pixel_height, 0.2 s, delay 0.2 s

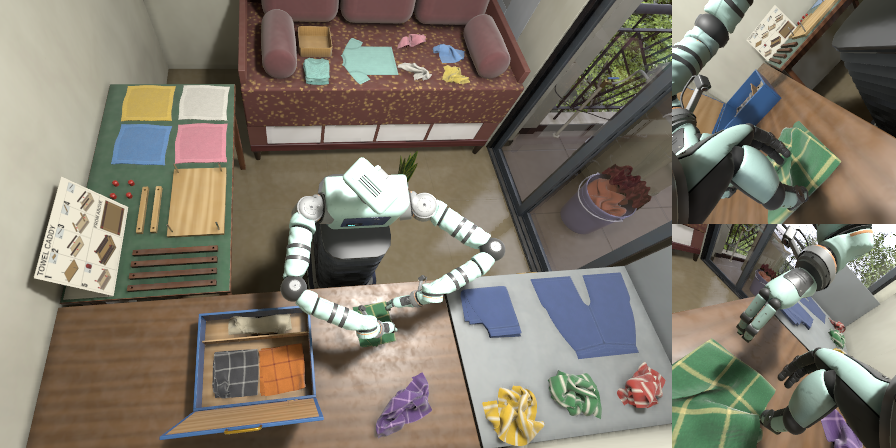R 323 1473 293, 0 100 3, 100 0 9, 40, tips 12 13 104, 18 66 105, 3 66 105. L 383 1481 391, 0 100 -1, 98 0 18, 40, tips 12 -13 104, 18 -66 105, 3 -66 105. Base. Camera 1580, 8 89 45, 100 -9 0

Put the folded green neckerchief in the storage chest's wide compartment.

R390330064497491501501t500500500i500500500m500500500 L387304058500500501501t500500500i500500500m500500500
